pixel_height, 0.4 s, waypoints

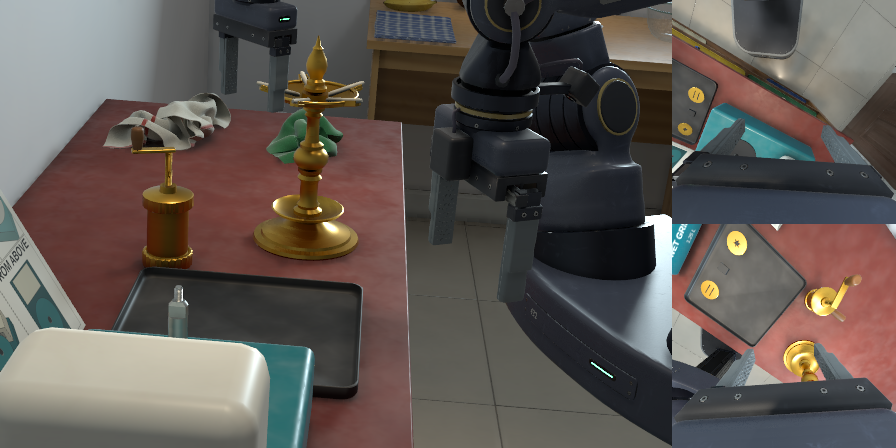R -81 390 1394, 0 100 0, -68 0 73, 85. L 144 375 873, 0 100 0, 39 0 -92, 110. Base. Camera 656, 3 37 93, 100 -7 0

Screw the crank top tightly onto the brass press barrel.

done
